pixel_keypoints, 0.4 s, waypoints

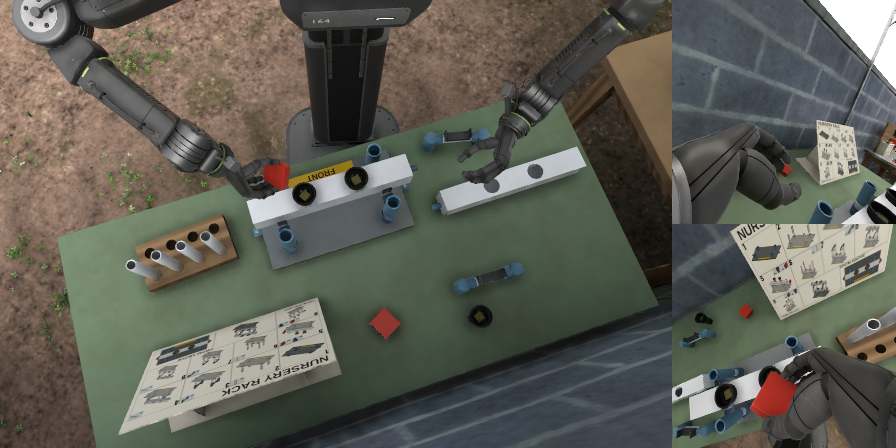R -126 -100 982, 78 -27 56, -15 80 59, 47, tips 12 11 105, 18 70 105, 4 71 106, -11 71 102, -23 66 92. L 273 -122 1019, -86 34 37, -17 -89 41, 24, tips 12 -21 104, 18 -58 105, 3 -58 105, -10 -58 103, -23 -60 92. Base. Camera 1215, 0 -25 -97

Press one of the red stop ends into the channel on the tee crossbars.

R339449557398423535396448534t501522496i500487499m500494499r501496499l500500500 L656379618602393579608415586t500500500i500500500m500500500r500499500l500500500 B500500500
